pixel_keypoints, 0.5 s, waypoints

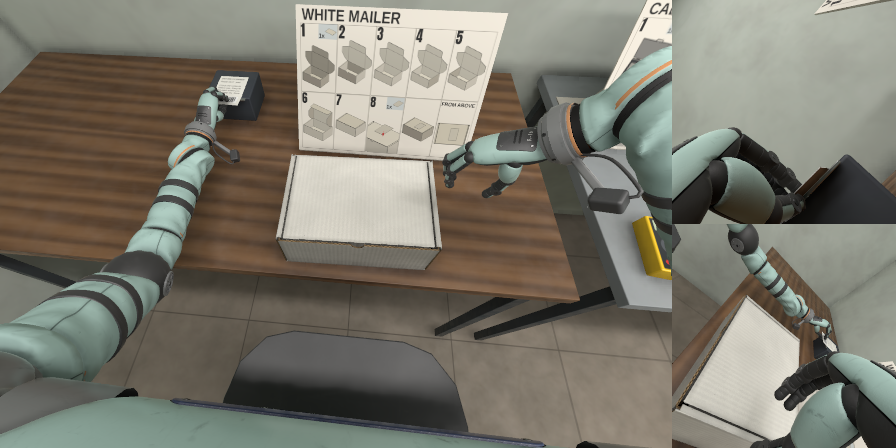R 199 -57 426, 1 42 91, -91 -37 19, 40, tips 13 13 105, 18 66 106, 4 66 106. L -281 -308 722, 9 -53 85, -4 85 53, 0, tips 13 -33 103, 18 -43 105, 3 -44 105. Base. Head 6 54. Camera 568, -1 -47 -88

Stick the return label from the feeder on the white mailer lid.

R676354499654453498611430500t500499499i500500500m500500500 L362327480387320483385308483t502488495i499509496m501507497 B500500500
